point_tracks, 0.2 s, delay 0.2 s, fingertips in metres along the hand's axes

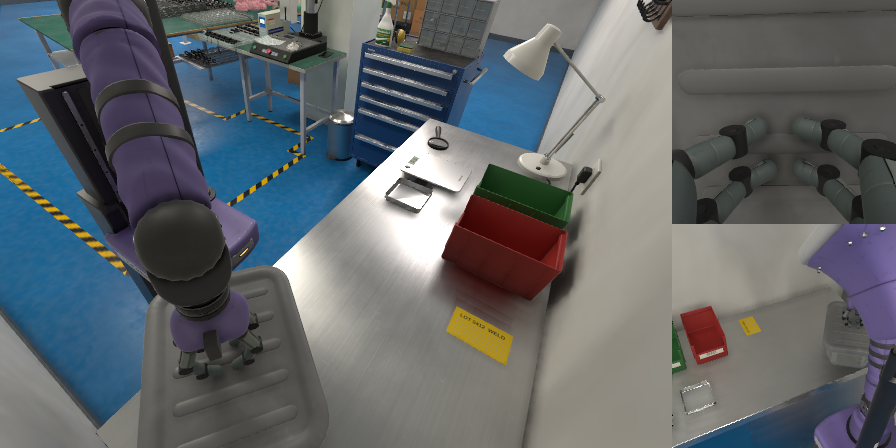R -165 196 467, -8 72 69, 94 -19 30, 18, tips 18 -20 144, 18 14 143, -18 14 143, -18 -14 143. Camera 623, 7 -72 -69
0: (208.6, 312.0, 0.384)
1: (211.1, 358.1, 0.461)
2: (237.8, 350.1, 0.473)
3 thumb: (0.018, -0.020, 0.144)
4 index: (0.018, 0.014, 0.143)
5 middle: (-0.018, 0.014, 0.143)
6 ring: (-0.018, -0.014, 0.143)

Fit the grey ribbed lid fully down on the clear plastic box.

0: (207.5, 300.4, 0.374)
1: (193.9, 354.2, 0.445)
2: (253.7, 336.6, 0.470)
3 thumb: (0.018, -0.049, 0.148)
4 index: (0.018, 0.049, 0.148)
5 middle: (-0.018, 0.049, 0.148)
6 ring: (-0.018, -0.050, 0.148)
